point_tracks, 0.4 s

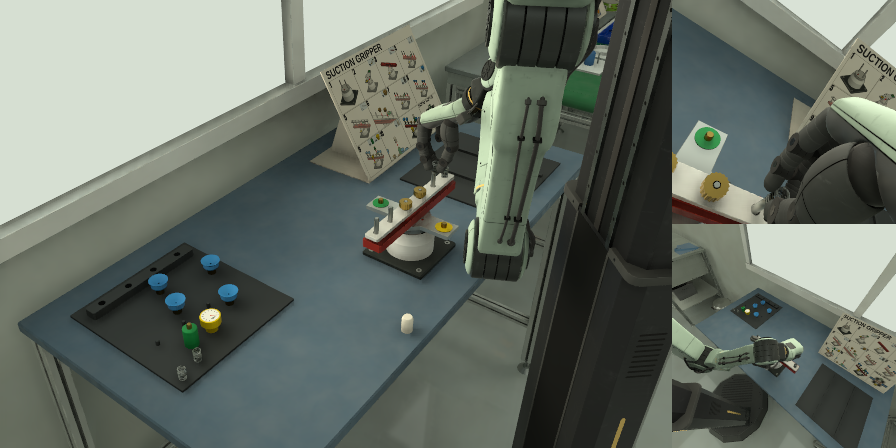R 214 -130 1458, 0 82 58, -68 -43 60, 5, tips 20 43 149, 31 67 150, 8 68 150, -13 50 71. Base. Camera 916, -1 -82 -57
0: (440.6, 110.3, 1.388)
1: (440.0, 164.0, 1.450)
2: (430.9, 159.5, 1.465)
3: (0.020, 0.043, 0.149)
4: (0.031, 0.067, 0.150)
5: (0.008, 0.068, 0.150)
6: (-0.013, 0.050, 0.071)
base: (0.000, 0.000, 0.000)

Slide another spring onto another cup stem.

0: (439.3, 122.5, 1.404)
1: (437.9, 174.6, 1.468)
2: (430.8, 171.1, 1.480)
3: (0.020, 0.049, 0.147)
4: (0.030, 0.063, 0.149)
5: (0.008, 0.066, 0.148)
6: (-0.013, 0.049, 0.072)
